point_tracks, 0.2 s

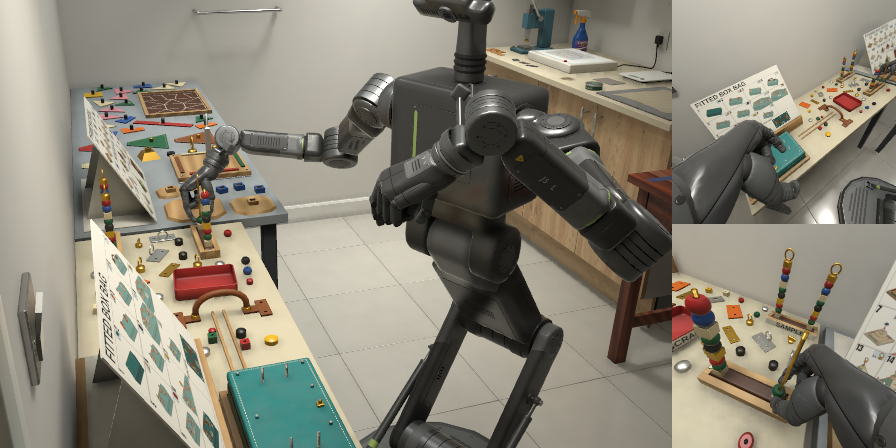R -359 -18 1932, 12 99 3, -94 13 -32, 11, tips 16 27 124, 16 61 125, 6 45 64, -10 42 56, -22 41 51. L 100 -10 1135, -1 68 73, 100 -4 5, 29, tips 15 -16 124, 15 -78 125, 6 -44 74, -10 -41 66, -22 -39 59. Base. Camera 826, 1 -91 -41
0: (192.2, 170.8, 1.928)
1: (204.1, 215.5, 1.937)
2: (192.1, 217.0, 1.927)
3: (0.016, 0.027, 0.124)
4: (0.016, 0.061, 0.125)
5: (0.006, 0.045, 0.064)
6: (-0.010, 0.042, 0.056)
7: (-0.022, 0.041, 0.051)
10: (406.3, 158.4, 1.047)
11: (415.8, 216.0, 1.136)
12: (384.0, 217.2, 1.134)
13: (0.015, -0.016, 0.124)
14: (0.015, -0.078, 0.125)
15: (0.006, -0.044, 0.074)
16: (-0.010, -0.041, 0.066)
17: (-0.022, -0.039, 0.059)
base: (0.000, 0.000, 0.000)

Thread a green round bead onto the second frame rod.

0: (191.8, 169.2, 1.926)
1: (204.7, 213.9, 1.935)
2: (190.8, 215.6, 1.924)
3: (0.015, 0.022, 0.124)
4: (0.016, 0.068, 0.125)
6: (-0.010, 0.042, 0.057)
7: (-0.021, 0.041, 0.052)
10: (406.3, 158.4, 1.047)
11: (415.8, 216.0, 1.136)
12: (383.9, 217.2, 1.134)
14: (0.015, -0.077, 0.125)
15: (0.006, -0.043, 0.074)
16: (-0.010, -0.041, 0.065)
17: (-0.021, -0.039, 0.059)
